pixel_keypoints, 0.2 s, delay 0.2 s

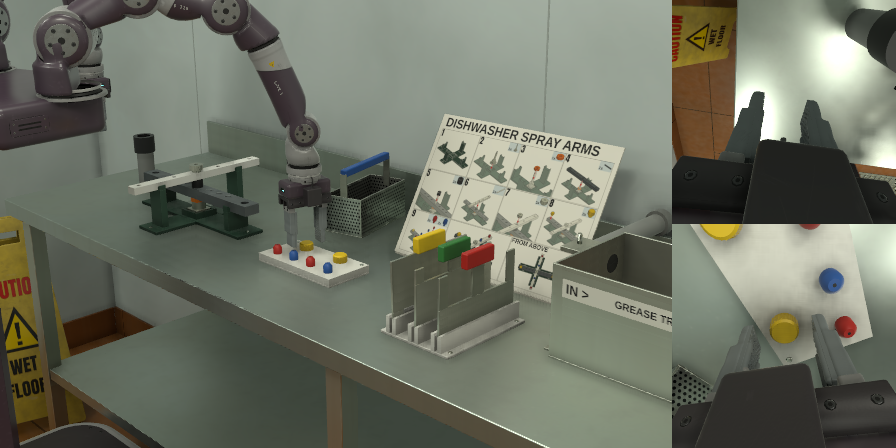R -60 27 2014, 2 95 32, -88 16 -44, 52. L -603 -248 2504, 3 95 32, 68 22 -70, 38. Base. Camera 1494, -2 -95 -32

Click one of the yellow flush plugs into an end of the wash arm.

R468441502485521502453531502 L256281500266354500255349500 B500500500
